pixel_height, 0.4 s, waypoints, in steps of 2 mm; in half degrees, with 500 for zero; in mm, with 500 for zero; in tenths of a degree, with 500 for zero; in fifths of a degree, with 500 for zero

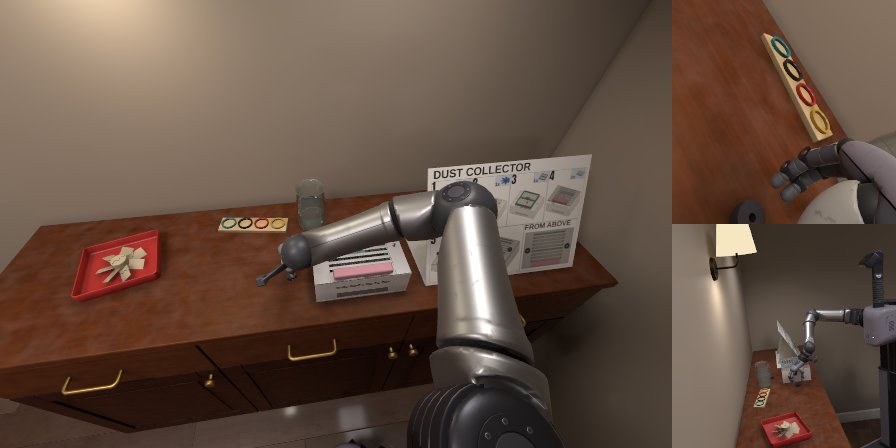R -120 595 416, 0 100 0, -39 0 92, 40, tips 12 13 104, 20 65 105, 5 65 106, -8 34 55. Base. Head -33 46. Camera 1488, 0 72 70, 100 0 0

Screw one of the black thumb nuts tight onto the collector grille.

R289273434500500500501t500499500i500500501m500499500r500500500 B500500500
